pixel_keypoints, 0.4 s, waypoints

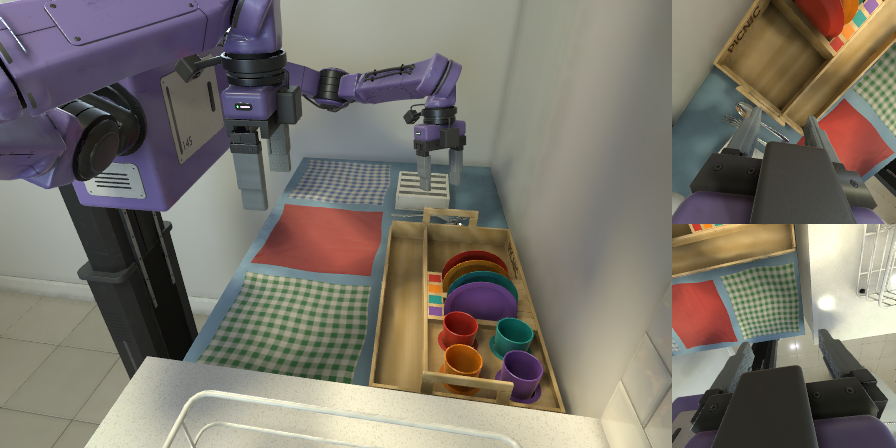R -85 -56 536, 2 84 54, -17 53 -83, 94. L 221 -90 897, 10 94 33, -94 20 -29, 62. Base. Camera 1405, -2 -84 -54

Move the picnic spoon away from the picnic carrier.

R419286501442404500415463500 L601349500585439500618430500 B415500498
